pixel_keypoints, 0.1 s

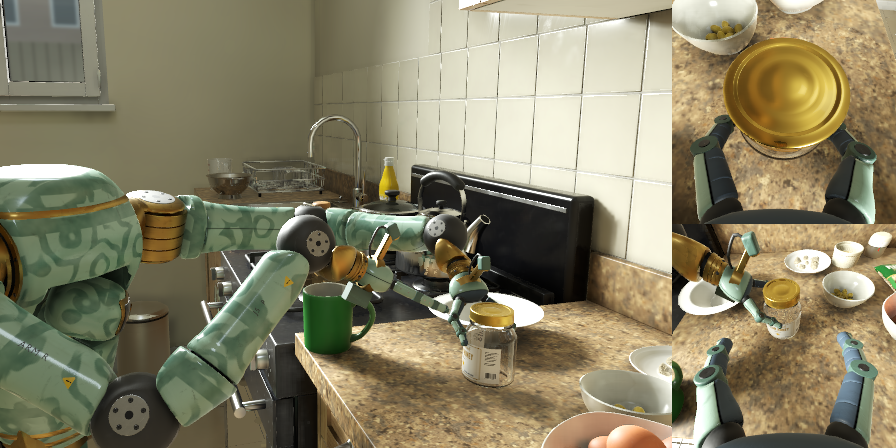R 107 91 756, 82 40 41, 38 17 -91, 83, tips 0 -48 96, 0 48 97. L 207 153 819, 23 78 -58, -95 6 -30, 61, tips 0 36 97, 0 -36 97. Camera 373, 0 -98 -18

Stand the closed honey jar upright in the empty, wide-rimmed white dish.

R507554500t500500500i500500500 L619519521629624525670617520t500454479i500558460
